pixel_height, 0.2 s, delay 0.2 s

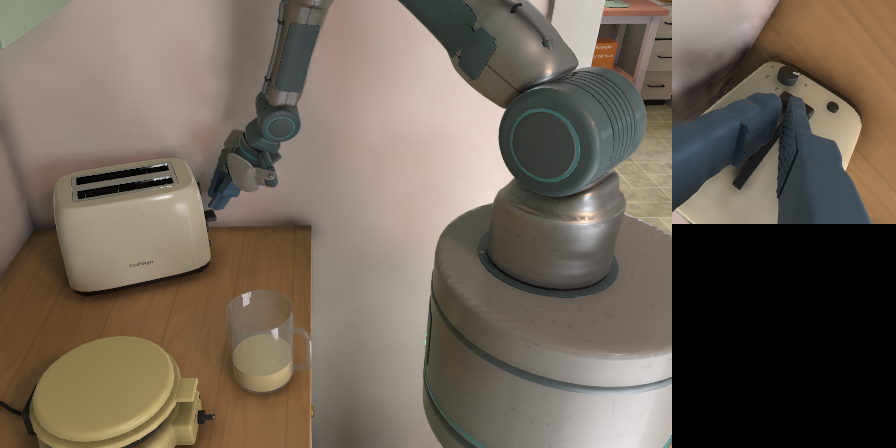R -237 628 1093, -54 82 17, 34 40 -85, 5. Camera 740, 0 53 85, 100 0 0

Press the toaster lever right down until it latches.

R238187157501500501561
